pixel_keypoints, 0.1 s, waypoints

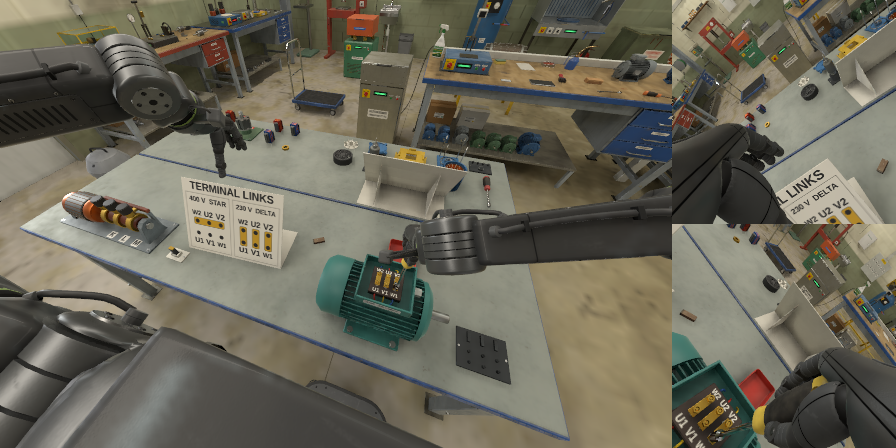R 157 71 480, 7 67 74, 12 -74 66, 22, tips 12 28 104, 18 61 105, 3 65 104, -10 59 102, -23 60 92. L -220 -139 476, 0 64 76, -12 76 -64, 81, tips 13 10 103, 18 -89 104, 3 -90 105, -11 -90 102, -24 -88 86. Base. Camera 802, 0 -64 -77

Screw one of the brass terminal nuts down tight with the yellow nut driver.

R582481505568548515575537483t505526489i499484496m500492498l500501500 L371311501385423500405382500 B499500500
